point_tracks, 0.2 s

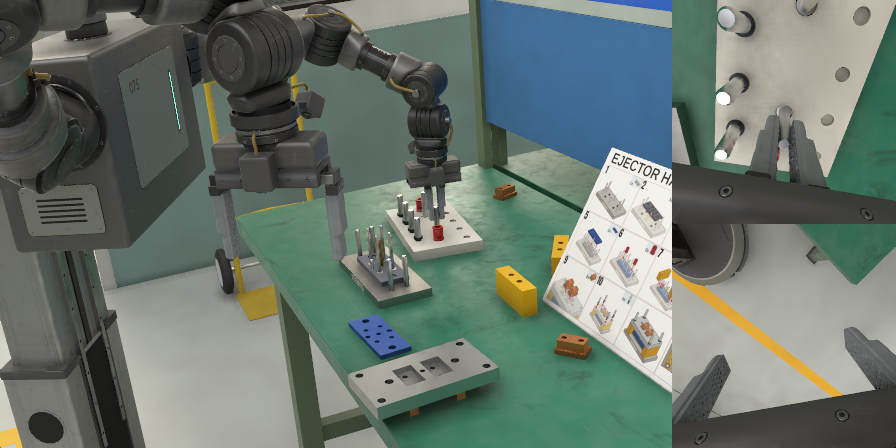R -55 24 928, 12 93 36, 95 0 -31, 110. L 218 -23 1900, 11 93 35, 99 -15 8, 11. Base. Camera 1568, -11 -93 -36
0: (267.0, 136.6, 0.885)
1: (227.5, 244.8, 0.948)
2: (341.8, 245.9, 0.908)
10: (431.1, 159.9, 1.858)
11: (442.2, 211.5, 1.901)
12: (428.2, 213.6, 1.899)
base: (0.000, 0.000, 0.000)

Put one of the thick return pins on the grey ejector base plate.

0: (266.8, 136.5, 0.885)
1: (227.4, 244.7, 0.949)
2: (341.6, 245.8, 0.908)
10: (431.0, 159.9, 1.858)
11: (441.3, 211.6, 1.901)
12: (429.2, 213.5, 1.899)
